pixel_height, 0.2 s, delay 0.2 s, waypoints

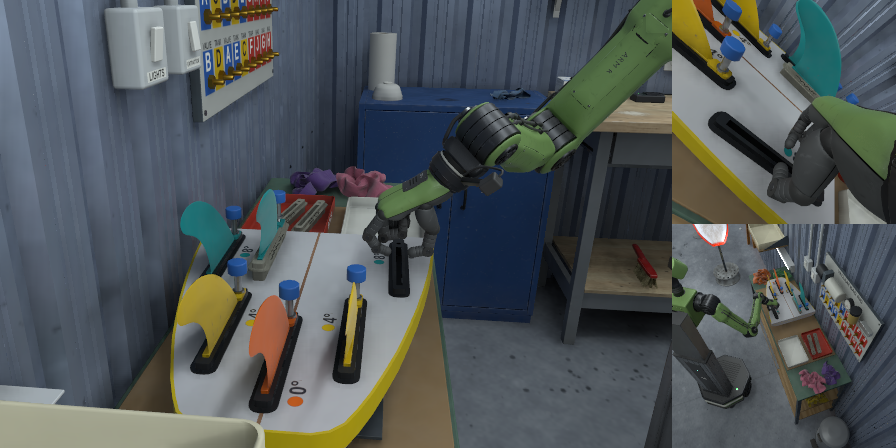R 99 369 815, -2 99 13, -100 -3 6, 13, tips 18 28 107, 17 66 108, 7 44 64, -11 42 57. Base. Camera 485, 0 36 93, 100 -1 0

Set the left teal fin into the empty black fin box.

R398249127501502500500t500499500i500500500m499500509r500498508 B500500500
